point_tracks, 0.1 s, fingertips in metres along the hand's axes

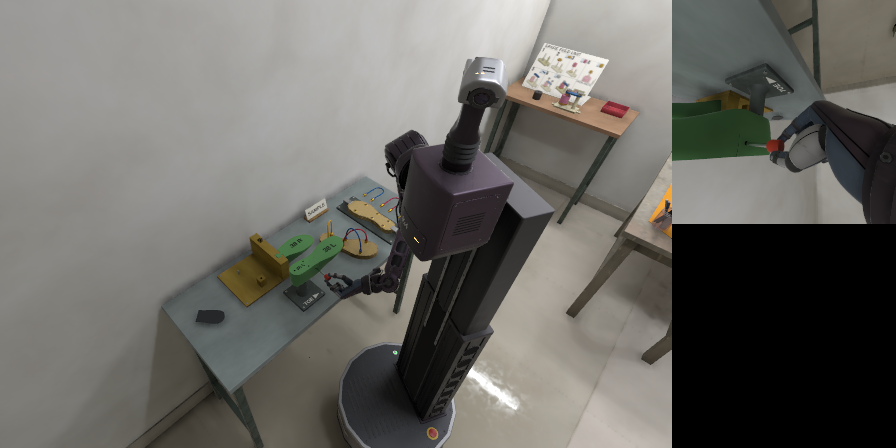R -23 185 1254, -87 -49 5, -47 85 24, 5, tips 12 26 104, 13 50 105, 6 38 52, -8 35 47, -18 35 43. Base. Camera 1939, 2 -72 -70
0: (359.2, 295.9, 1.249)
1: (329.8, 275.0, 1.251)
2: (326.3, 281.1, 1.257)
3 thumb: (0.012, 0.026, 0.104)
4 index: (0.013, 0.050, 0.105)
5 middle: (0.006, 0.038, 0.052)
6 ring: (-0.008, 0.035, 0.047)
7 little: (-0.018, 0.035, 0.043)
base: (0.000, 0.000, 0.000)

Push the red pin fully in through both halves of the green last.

0: (359.2, 295.9, 1.249)
1: (329.4, 275.6, 1.252)
2: (326.7, 280.4, 1.257)
3 thumb: (0.015, 0.043, 0.099)
4 index: (0.016, 0.034, 0.099)
7 little: (-0.018, 0.034, 0.044)
